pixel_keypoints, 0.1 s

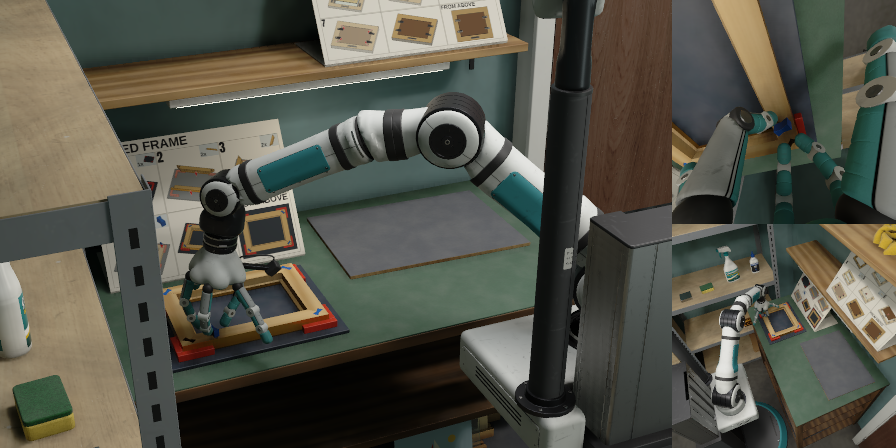R -224 177 1733, -13 91 39, -74 16 -65, 31, tips 0 -27 149, 112 -37 129, 13 18 146, -13 18 147, -113 -37 129. Base. Camera 976, -2 -90 -44

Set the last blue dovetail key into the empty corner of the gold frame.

R375553496386634497365646500t500504498i500500500m500500500r500500500l500500500 B500500500
